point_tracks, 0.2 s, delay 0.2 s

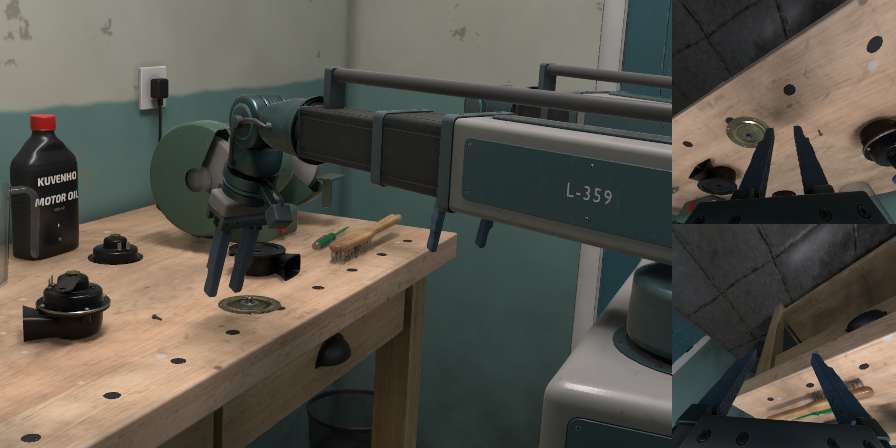R 197 28 1562, -16 86 48, -91 6 -41, 80. L -147 79 1262, -26 85 46, -77 11 -63, 28. Camera 1289, 4 -98 -22
0: (473.1, 174.8, 1.504)
1: (482.5, 238.1, 1.582)
2: (429.5, 242.3, 1.542)
10: (242.5, 204.3, 1.207)
11: (207.7, 285.7, 1.247)
12: (238.3, 280.4, 1.277)

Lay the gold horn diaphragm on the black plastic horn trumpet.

0: (473.1, 174.8, 1.504)
1: (482.5, 238.1, 1.582)
2: (429.4, 242.4, 1.542)
10: (256.1, 199.6, 1.242)
11: (221.7, 278.8, 1.282)
12: (251.2, 273.8, 1.312)
